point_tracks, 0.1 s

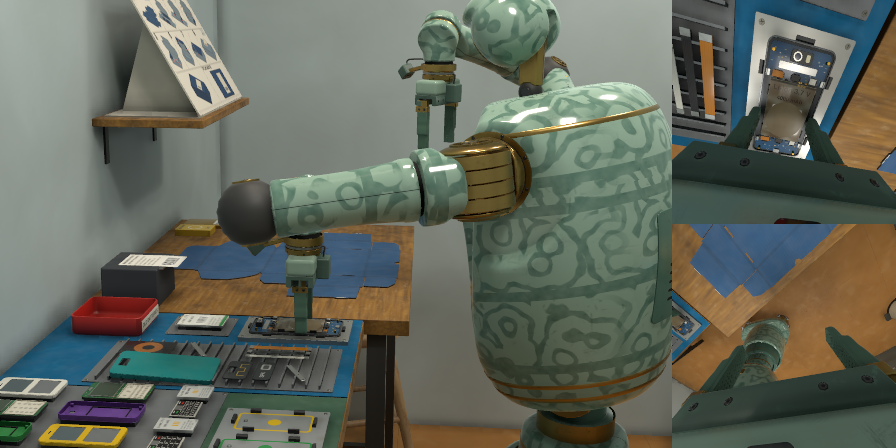R 202 -170 1859, -1 97 23, 52 -19 83, 110. L -56 164 1600, -1 97 23, 9 -23 97, 63. Base. Camera 548, 1 -97 -23
0: (437.4, 78.6, 1.832)
1: (421.2, 142.6, 1.805)
2: (449.0, 135.2, 1.913)
10: (302.8, 251.0, 1.572)
11: (305.7, 310.0, 1.640)
12: (299.6, 326.0, 1.559)
base: (0.000, 0.000, 0.000)

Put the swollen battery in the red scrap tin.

10: (302.7, 253.0, 1.572)
11: (305.6, 311.8, 1.641)
12: (299.5, 328.0, 1.560)
